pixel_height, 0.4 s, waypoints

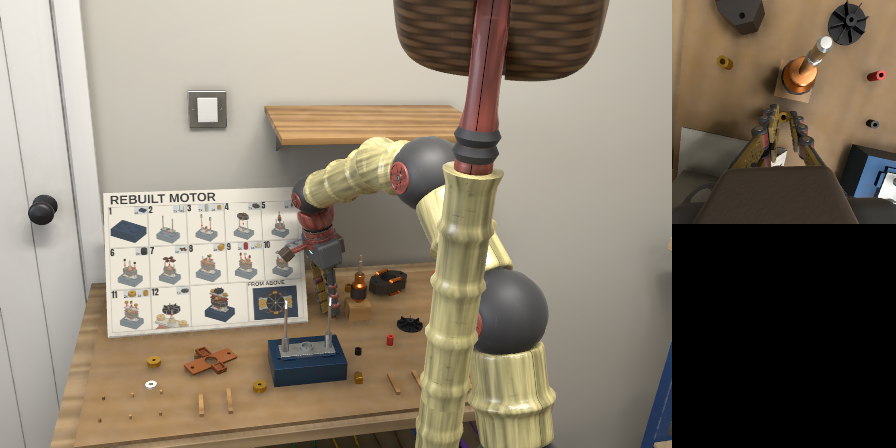R 24 727 1250, 19 98 9, 47 0 -89, 16. Base. Camera 766, 2 39 92, 100 -5 0

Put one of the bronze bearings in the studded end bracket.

R329282126509453500493 B500500500
